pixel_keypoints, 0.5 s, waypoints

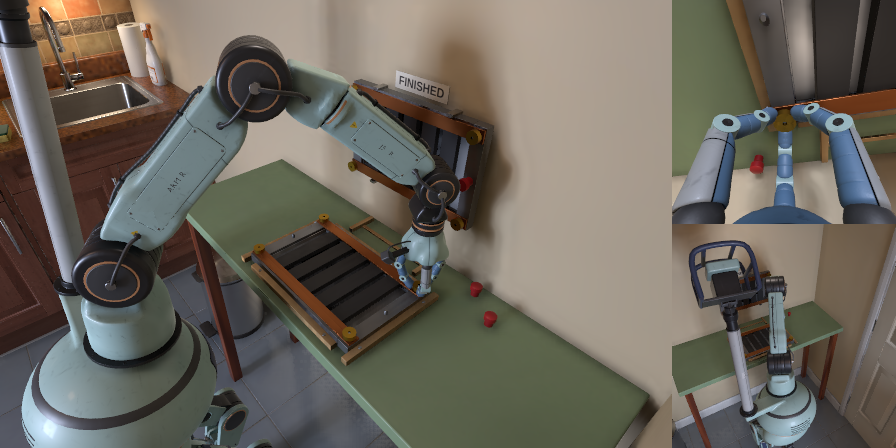R 176 128 890, 2 81 59, 2 -59 81, 20, tips 0 -17 146, 17 7 146, -15 10 146. Base. Camera 677, -2 -80 -59

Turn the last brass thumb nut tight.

R588522499578593509586584489t500518490i472492484m519482486 B500500500
